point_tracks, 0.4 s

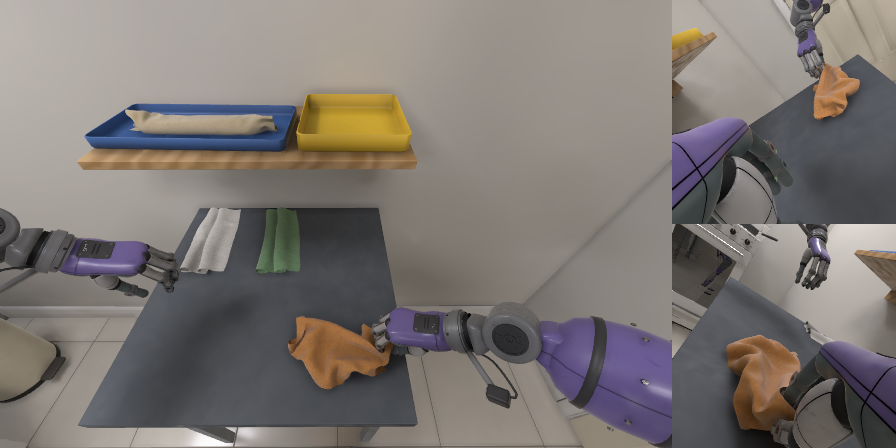R 102 243 506, -25 63 74, -92 -40 3, 0, tips 16 45 122, 21 58 125, 4 58 124, -12 54 122. L -342 121 488, 13 63 77, -96 28 -7, 34, tips 15 -22 124, 21 -71 126, 4 -71 125, -13 -72 121. Base. Head 0 45. Camera 561, 0 -71 -70
0: (417.1, 326.8, 0.418)
1: (392.0, 349.4, 0.506)
2: (382.6, 345.2, 0.506)
3: (0.016, 0.045, 0.122)
4: (0.021, 0.058, 0.125)
5: (0.004, 0.058, 0.124)
6: (-0.012, 0.054, 0.122)
10: (101.6, 252.8, 0.396)
11: (139.5, 291.5, 0.486)
12: (168.1, 283.0, 0.490)
13: (0.015, -0.022, 0.124)
14: (0.021, -0.071, 0.126)
15: (0.004, -0.071, 0.125)
16: (-0.013, -0.072, 0.121)
base: (0.000, 0.000, 0.000)
head: (-0.001, 0.780)

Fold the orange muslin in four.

0: (422.6, 330.3, 0.422)
1: (396.3, 352.0, 0.510)
2: (387.0, 347.8, 0.511)
3: (0.017, 0.056, 0.117)
4: (0.020, 0.047, 0.121)
5: (0.005, 0.054, 0.123)
10: (101.7, 252.8, 0.396)
11: (139.6, 291.5, 0.486)
12: (168.1, 283.0, 0.490)
13: (0.015, -0.023, 0.124)
